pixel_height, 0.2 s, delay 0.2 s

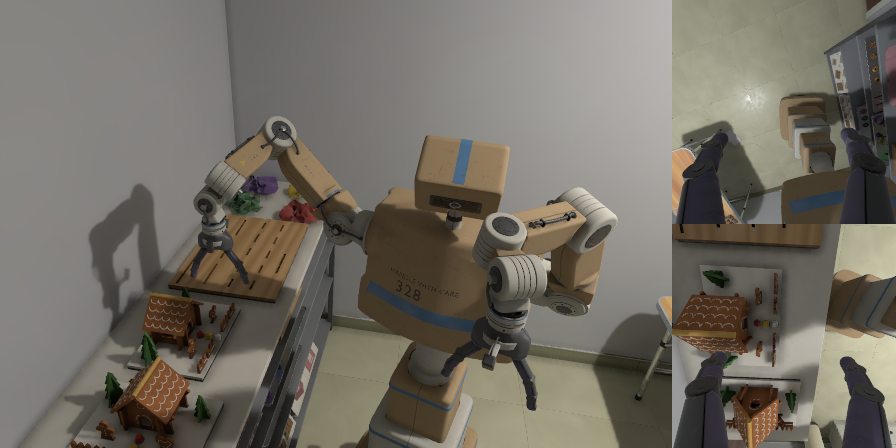R -290 846 1121, 1 100 0, 98 -1 -18, 126, tips 0 -75 147, 0 74 147. L 285 694 623, 0 100 0, -88 0 47, 126, tips 0 75 146, 0 -74 147. Base. Camera 1094, 2 51 86, 100 -3 0

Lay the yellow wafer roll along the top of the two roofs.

done
